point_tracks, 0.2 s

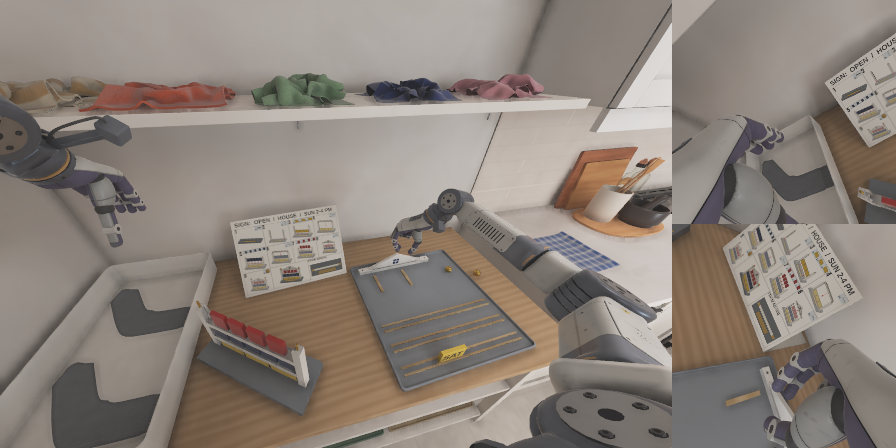R 229 83 748, 2 83 55, -86 -27 43, 25, tips 15 27 124, 24 67 125, 6 67 125, -10 40 66, -21 40 59. L -386 -5 414, 0 82 57, 37 53 -76, 96, tips 15 12 123, 21 -106 124, 4 -106 125, -13 -107 122, -28 -104 102. Base. Head -22 35. Camera 744, 0 -82 -57
0: (409.6, 217.4, 0.681)
1: (410.2, 250.0, 0.738)
2: (397.0, 245.7, 0.758)
3: (0.015, 0.027, 0.124)
4: (0.024, 0.067, 0.125)
5: (0.006, 0.067, 0.125)
6: (-0.010, 0.040, 0.066)
7: (-0.021, 0.040, 0.059)
10: (84.7, 155.9, 0.345)
11: (114.5, 238.6, 0.370)
12: (136.1, 205.4, 0.458)
13: (0.015, 0.012, 0.123)
14: (0.021, -0.106, 0.124)
15: (0.004, -0.106, 0.125)
16: (-0.013, -0.107, 0.122)
17: (-0.028, -0.104, 0.102)
base: (0.000, 0.000, 0.000)
head: (-0.377, 0.612)

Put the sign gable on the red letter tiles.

0: (409.5, 217.4, 0.681)
1: (410.1, 250.0, 0.738)
2: (396.9, 245.7, 0.758)
10: (84.9, 156.1, 0.345)
11: (114.7, 238.7, 0.370)
12: (136.1, 205.4, 0.458)
base: (0.000, -0.001, 0.004)
